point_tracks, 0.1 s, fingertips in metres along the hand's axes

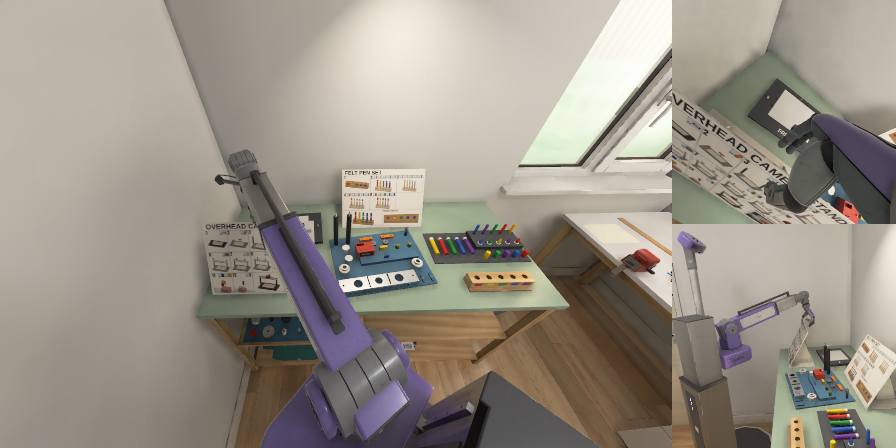R -296 -26 846, 1 95 30, -3 -30 95, 50, tips 15 15 122, 24 80 123, 6 80 123, -9 31 78, -19 32 70. Base. Head -49 44. Camera 1667, 0 -73 -69
0: (252.1, 183.9, 0.810)
1: (253.0, 218.8, 0.813)
2: (258.7, 213.7, 0.879)
3 thumb: (0.015, 0.015, 0.122)
4 index: (0.024, 0.080, 0.123)
5 middle: (0.006, 0.080, 0.123)
6 ring: (-0.009, 0.031, 0.078)
7 little: (-0.019, 0.032, 0.070)
base: (0.000, 0.000, 0.000)
head: (-0.847, 0.759)

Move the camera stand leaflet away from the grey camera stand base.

0: (252.4, 185.3, 0.812)
1: (253.3, 220.1, 0.815)
2: (259.0, 214.9, 0.881)
6 ring: (-0.009, 0.031, 0.077)
7 little: (-0.018, 0.032, 0.071)
